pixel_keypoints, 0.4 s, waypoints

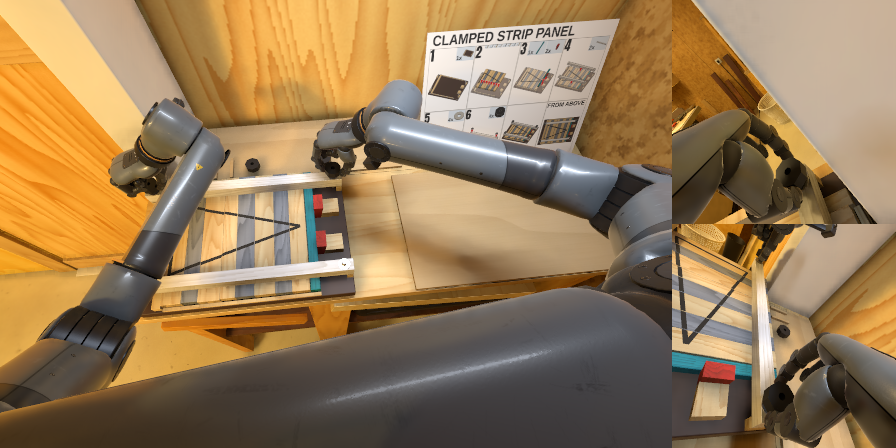R -6 -126 709, -2 45 89, -91 -37 17, 16, tips 18 23 123, 25 67 125, 6 45 64, -14 43 57. L -403 -81 689, -13 43 89, 97 -11 20, 16, tips 17 -24 123, 25 -68 125, 6 -45 63, -14 -43 57. Base. Head -12 63. Camera 678, 0 -45 -89

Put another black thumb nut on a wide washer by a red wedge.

R498356503501416504493411501t501512498i499488497m500500500r500500500 L287390502318442499308443504t503487497i499513496m500500500r500500500 E499499
